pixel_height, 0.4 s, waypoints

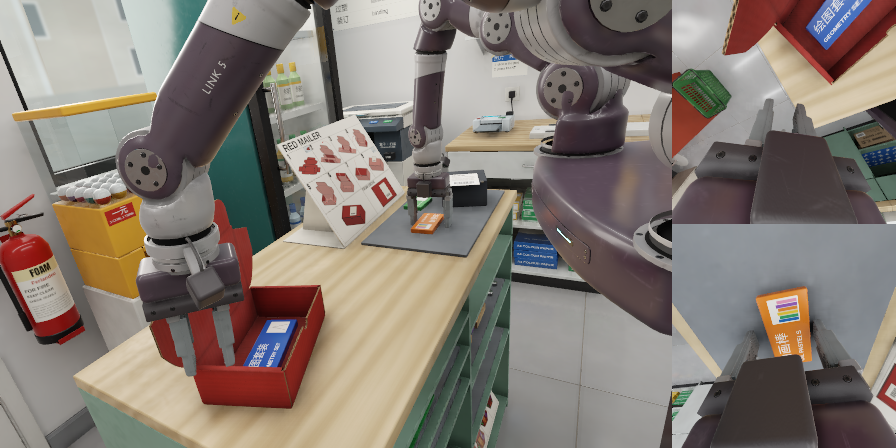R 190 411 978, 0 100 0, -87 0 49, 79. L -184 285 371, -8 100 1, 94 7 32, 30. Base. Camera 432, -5 37 93, 99 14 0

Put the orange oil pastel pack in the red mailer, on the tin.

R431220021500500500500 L208354147 B500500500
